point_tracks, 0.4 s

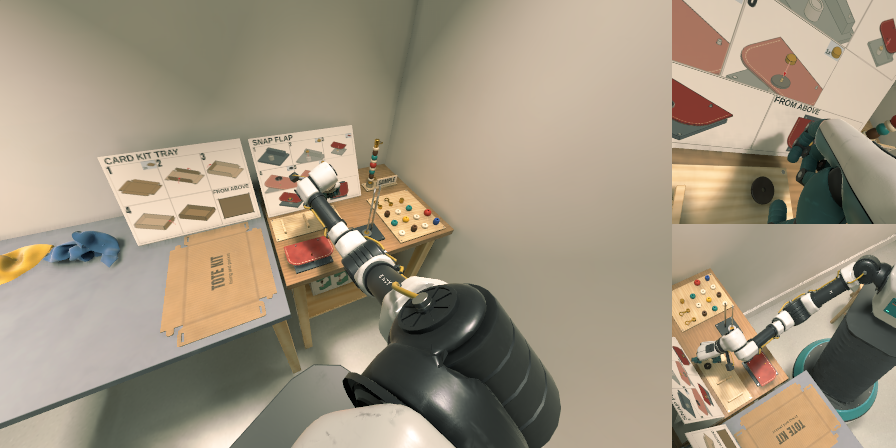R -44 -87 898, -3 69 73, 12 -72 69, 26, tips 16 18 106, 16 75 108, 6 43 74, -10 40 66, -22 39 60. Base. Head -47 43. Camera 1434, 3 -71 -71
0: (323.7, 176.2, 0.811)
1: (323.1, 205.2, 0.882)
2: (324.9, 197.7, 0.914)
3: (0.016, 0.018, 0.106)
4: (0.016, 0.075, 0.108)
5: (0.006, 0.043, 0.074)
6: (-0.010, 0.040, 0.066)
7: (-0.022, 0.039, 0.060)
base: (0.000, 0.000, 0.000)
head: (-0.822, 0.752)

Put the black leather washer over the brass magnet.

0: (324.0, 184.7, 0.837)
1: (323.4, 212.1, 0.909)
2: (325.2, 204.4, 0.941)
5: (0.006, 0.043, 0.075)
7: (-0.021, 0.039, 0.059)
